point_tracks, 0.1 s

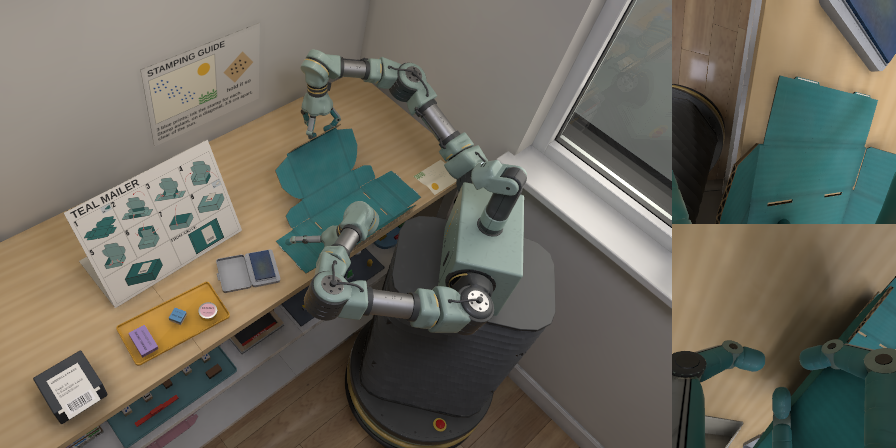R -57 -284 1916, -2 69 72, 66 55 -51, 38, tips 0 -28 133, 25 10 131, -24 11 132. L -47 98 1803, -48 47 74, -87 -35 -35, 142, tips 0 108 127, 93 -54 130, -96 -55 128. Base. Camera 2360, 11 -60 -79
0: (316.4, 99.4, 1.830)
1: (310.7, 127.4, 1.931)
2: (322.6, 136.1, 1.901)
3: (0.000, -0.028, 0.133)
4: (0.025, 0.010, 0.131)
5: (-0.024, 0.011, 0.132)
10: (338.9, 237.7, 1.714)
11: (294.2, 246.9, 1.775)
12: (342.8, 265.4, 1.831)
13: (0.000, 0.108, 0.127)
14: (0.093, -0.054, 0.130)
15: (-0.096, -0.055, 0.128)
base: (0.000, 0.000, 0.000)

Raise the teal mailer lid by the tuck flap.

0: (329.5, 104.7, 1.786)
1: (323.0, 133.0, 1.888)
2: (336.0, 142.4, 1.856)
3: (0.000, -0.028, 0.132)
4: (0.024, 0.015, 0.133)
5: (-0.024, 0.016, 0.134)
10: (339.7, 239.2, 1.730)
11: (294.1, 249.4, 1.782)
12: (341.4, 270.2, 1.839)
13: (0.000, 0.108, 0.128)
14: (0.095, -0.054, 0.129)
15: (-0.076, -0.054, 0.139)
